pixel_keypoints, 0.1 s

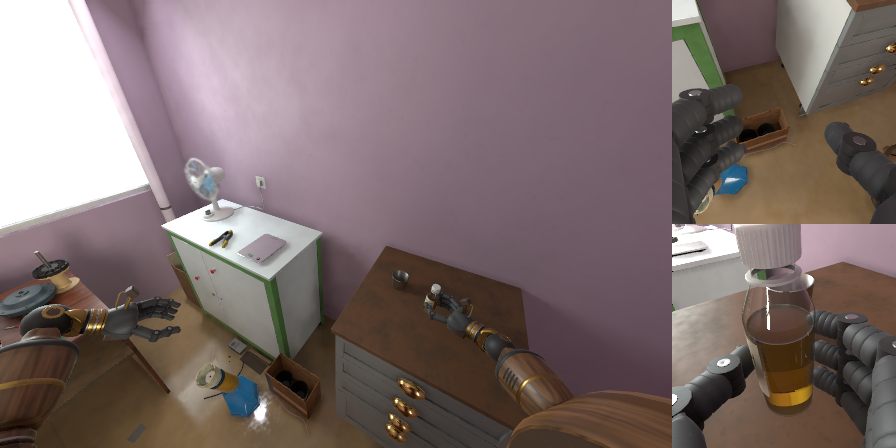R 360 292 862, -50 -29 82, 86 -27 43, 35, tips 0 -27 144, 23 24 147, 0 26 147, -23 26 146. L -473 278 670, 65 27 71, 59 41 -69, 57, tips 0 38 145, 23 -37 146, 0 -37 146, -23 -37 146. Head -15 32. Camera 777, 0 -85 -52

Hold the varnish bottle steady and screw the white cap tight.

R611645497578620494585612490t500527489i500483495m500484496r500485496 L295635531348649523342626530t500500500i500500500m500500500r500500500
